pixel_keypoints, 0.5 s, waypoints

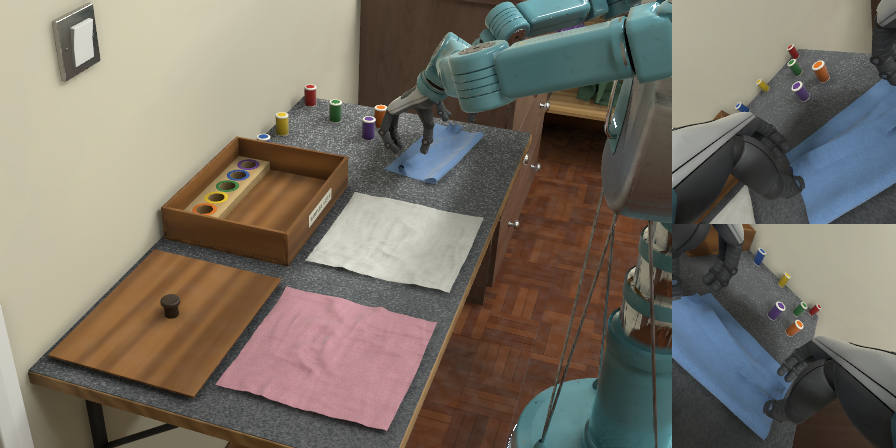R 259 -231 1874, 11 87 49, -89 -14 44, 40, tips 15 19 125, 21 74 126, 4 75 125. L 147 -154 1744, 10 87 49, 89 14 -43, 40, tips 15 -19 124, 21 -74 125, 4 -74 126. Base. Camera 845, 1 -85 -53

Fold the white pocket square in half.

R634239469645325473614317471t500500500i500500500m500500500 L586286457597378463570371458t500500500i500499500m500500500 B500500500
